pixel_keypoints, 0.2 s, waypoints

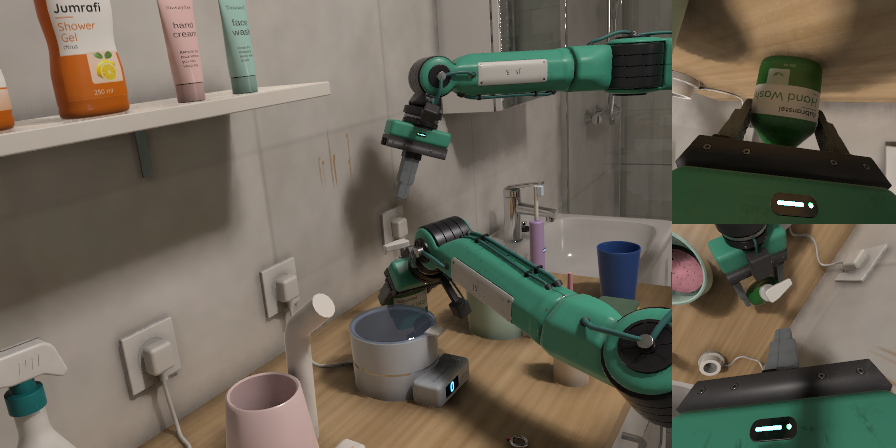R 119 -59 1107, -24 96 16, -96 -20 -21, 0. L 126 125 1114, -19 46 87, -93 20 -31, 76. Camera 488, -11 -96 -26

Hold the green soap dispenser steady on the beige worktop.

R582353500571453500558449499 L588561500546609502587592499
